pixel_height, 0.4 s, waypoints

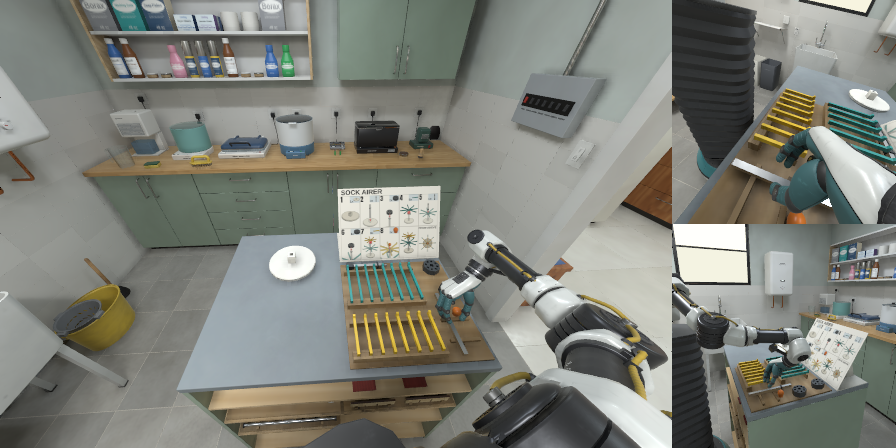R 354 628 367, 2 91 -41, -100 0 -5, 28, tips 15 25 124, 24 68 126, 6 68 125, -10 40 66, -21 39 59. Base. Camera 692, 0 60 80, 100 0 0

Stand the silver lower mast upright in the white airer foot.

R449322029501500500501t500500500i500500500m500500500r500500500l500500500 B500500500
